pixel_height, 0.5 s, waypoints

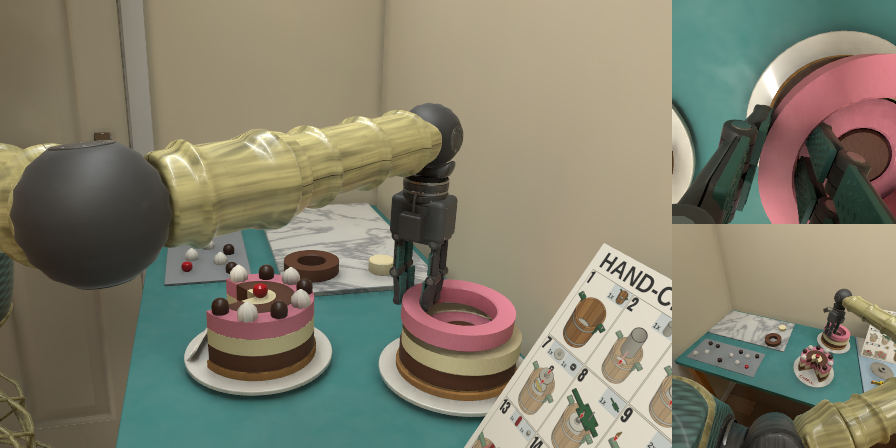R 127 375 815, -1 100 1, 86 1 -51, 29. Camera 481, 1 32 95, 100 -2 0

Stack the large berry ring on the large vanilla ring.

R415299094500500500498
